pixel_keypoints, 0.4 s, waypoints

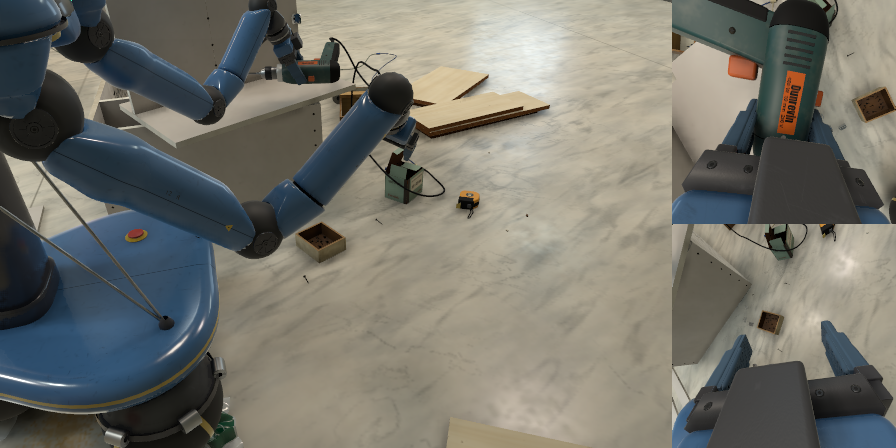R 106 -169 1098, 6 21 98, 89 43 -15, 90. L -102 -443 1544, 41 59 69, 3 75 -66, 60. Camera 921, -4 -83 -56

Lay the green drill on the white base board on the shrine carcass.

R551343499526361499573393499 L429223538447283533446270532
